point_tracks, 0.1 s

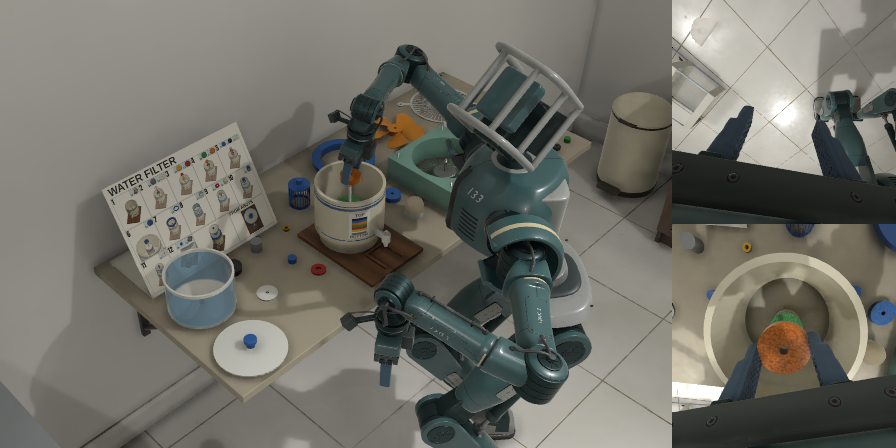R 37 -129 2266, -16 70 69, 45 -57 69, 49. L 105 288 1786, -2 76 65, 21 -63 75, 64. Base. Camera 2297, 0 -76 -64
0: (358.1, 136.4, 2.184)
1: (343.6, 179.9, 2.243)
2: (355.5, 165.5, 2.290)
10: (390.6, 324.9, 1.708)
11: (390.7, 350.3, 1.817)
12: (383.7, 381.8, 1.754)
base: (0.000, 0.000, 0.000)

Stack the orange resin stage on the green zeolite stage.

0: (356.2, 139.0, 2.186)
1: (343.8, 182.2, 2.248)
2: (354.9, 168.5, 2.291)
10: (390.6, 324.9, 1.708)
11: (390.7, 350.4, 1.817)
12: (383.8, 381.9, 1.754)
